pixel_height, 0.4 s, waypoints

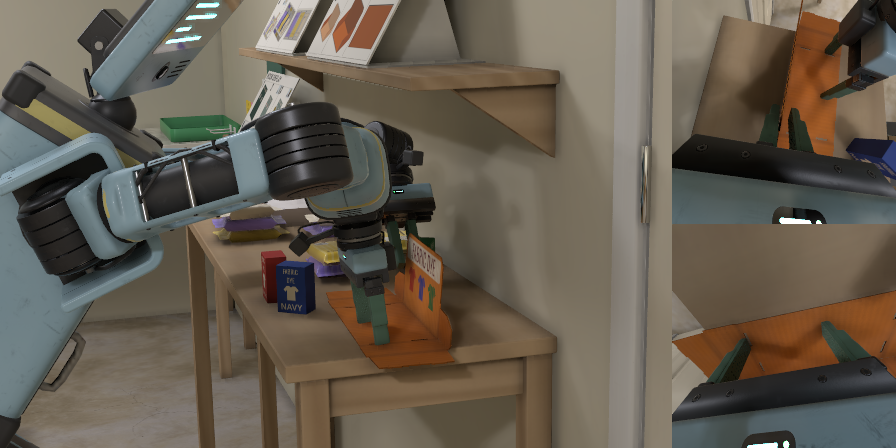R 38 447 1498, 12 99 2, -20 0 98, 100. L 99 384 1637, 12 76 -63, -98 1 -18, 14. Base. Camera 461, -1 20 98, 100 3 0

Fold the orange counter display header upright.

R371334000501499501499 L405258077500500500486 B500500500
